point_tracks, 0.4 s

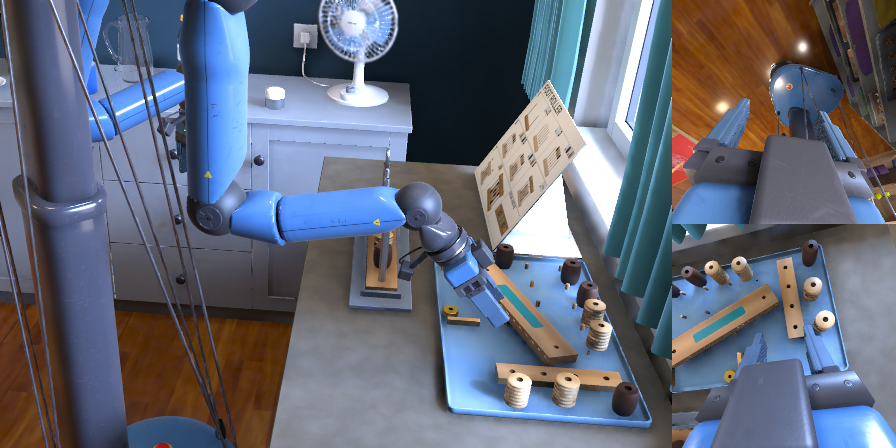R 260 134 1269, 61 72 33, -6 46 -88, 54. L -305 -111 1725, -4 88 47, 68 37 -64, 94. Base. Camera 832, 4 -88 -47
0: (453.8, 253.2, 1.229)
1: (492.1, 293.1, 1.302)
2: (497.4, 318.4, 1.236)
10: (195.1, 122.0, 1.669)
11: (212.3, 181.6, 1.689)
12: (183.2, 164.8, 1.762)
base: (0.000, 0.000, 0.000)

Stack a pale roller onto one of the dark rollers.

0: (468.0, 297.2, 1.179)
1: (507.1, 336.4, 1.251)
2: (513.4, 365.0, 1.185)
10: (195.0, 122.0, 1.669)
11: (212.2, 181.6, 1.689)
12: (183.1, 164.8, 1.761)
